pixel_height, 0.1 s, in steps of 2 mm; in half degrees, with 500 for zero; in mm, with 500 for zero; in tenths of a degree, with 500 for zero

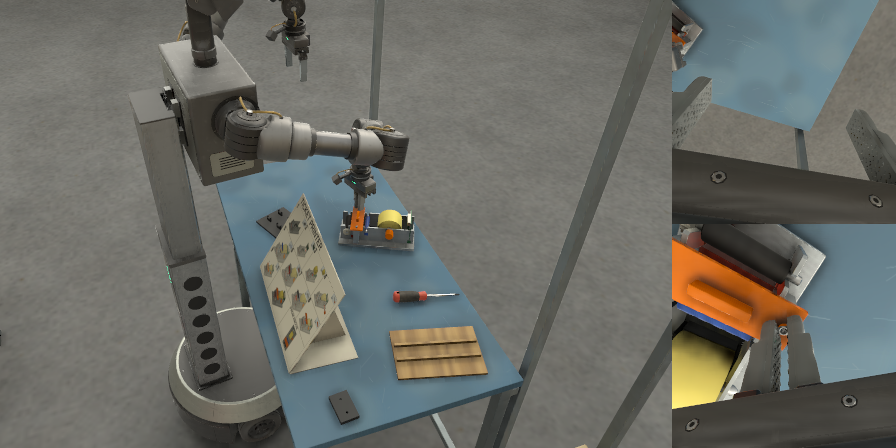R 84 1186 1505, 0 100 0, -59 0 80, 8. L -123 792 1700, 0 100 0, -43 0 91, 110. Base. Camera 2124, 0 64 76, 100 0 0

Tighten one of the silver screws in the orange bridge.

R358204470500500500515 L295069666 B500500500
